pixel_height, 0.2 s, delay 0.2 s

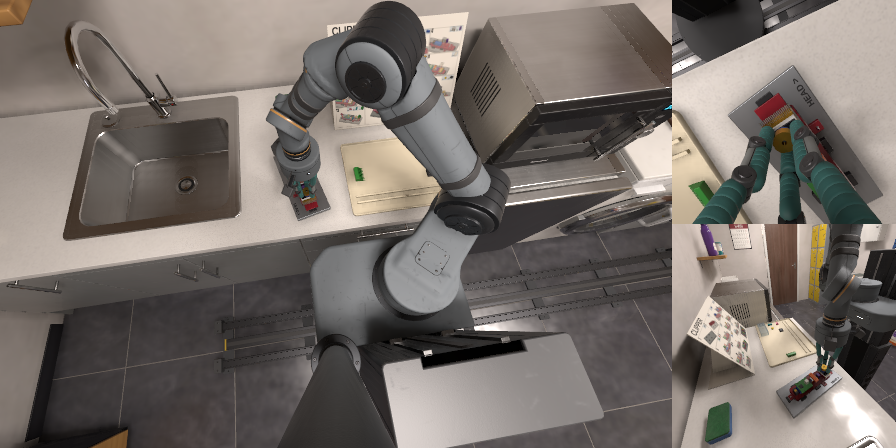R -87 701 377, 0 100 0, -88 0 -48, 22. Base. Camera 768, 0 93 36, 100 0 0

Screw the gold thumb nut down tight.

R306190066500607500492
